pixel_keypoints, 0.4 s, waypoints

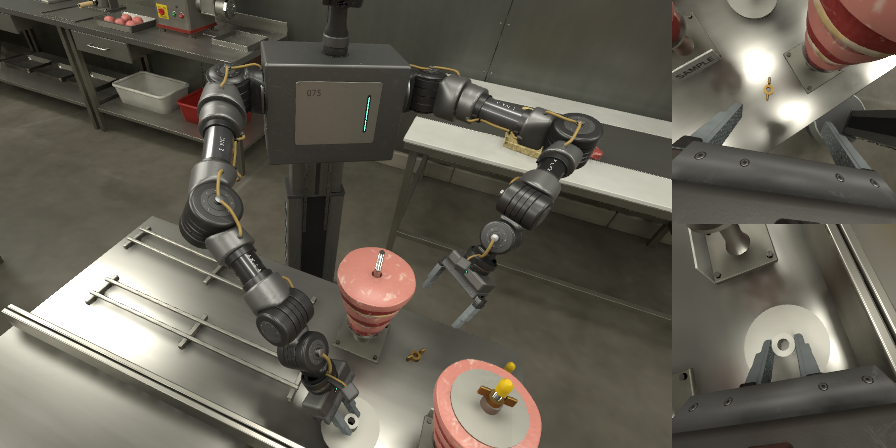R 28 406 772, 43 82 37, -47 56 -69, 29. L 250 185 876, -48 76 44, -40 -63 67, 110. Base. Camera 841, 9 -75 -66

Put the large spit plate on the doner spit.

R466643390500699396495713418 L637561500589585500621649500 B500500500
